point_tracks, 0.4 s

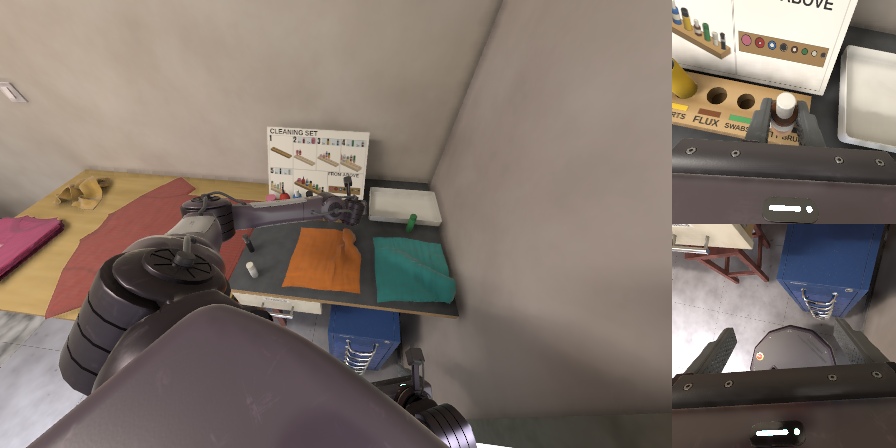R 98 351 522, -28 19 94, 96 2 28, 110. L 43 -75 851, -1 -19 98, 100 -1 1, 26. Base. Head 38 48. Camera 670, 0 -66 -75
0: (407.2, 402.4, 0.409)
1: (351.0, 378.5, 0.504)
2: (401.5, 369.0, 0.541)
10: (348.5, 207.1, 0.733)
11: (352.3, 203.3, 0.851)
12: (340.2, 203.3, 0.851)
base: (0.000, 0.000, 0.000)
head: (0.667, 0.841)

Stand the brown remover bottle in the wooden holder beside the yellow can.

0: (407.5, 402.7, 0.409)
1: (351.1, 378.5, 0.504)
2: (401.7, 369.2, 0.540)
10: (324.8, 197.0, 0.753)
11: (329.7, 194.4, 0.872)
12: (318.8, 194.9, 0.870)
